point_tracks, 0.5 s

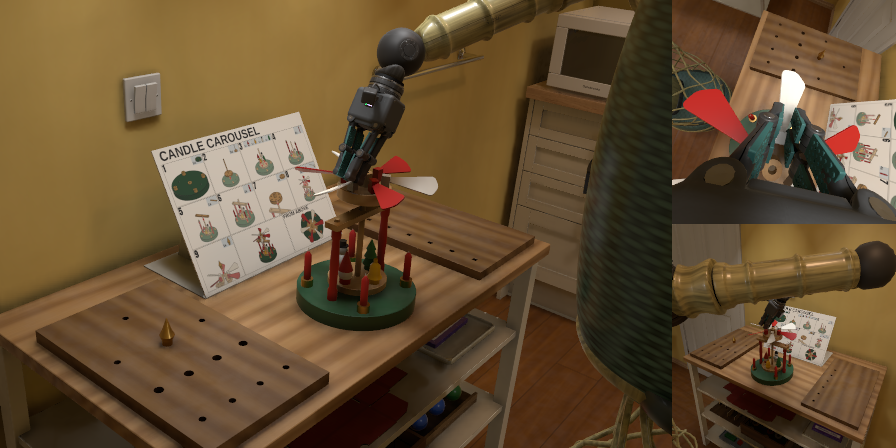R 27 -95 1349, -39 92 -1, -77 -32 55, 13. Base. Camera 752, 6 -91 -41
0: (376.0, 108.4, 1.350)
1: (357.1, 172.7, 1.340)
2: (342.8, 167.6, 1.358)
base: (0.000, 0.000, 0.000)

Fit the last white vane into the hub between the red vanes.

0: (375.8, 108.2, 1.350)
1: (360.3, 173.7, 1.336)
2: (339.4, 166.2, 1.362)
